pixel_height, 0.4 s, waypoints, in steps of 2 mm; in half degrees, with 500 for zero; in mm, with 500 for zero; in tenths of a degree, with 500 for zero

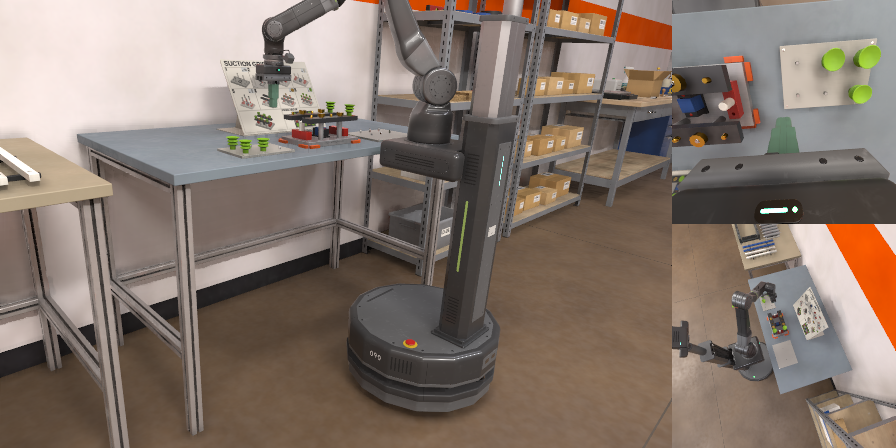R -198 162 1637, 0 100 -1, -71 -1 -71, 0. Base. Camera 1153, 1 33 94, 100 -5 0

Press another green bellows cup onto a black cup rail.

R272103495501499499500 B491565534
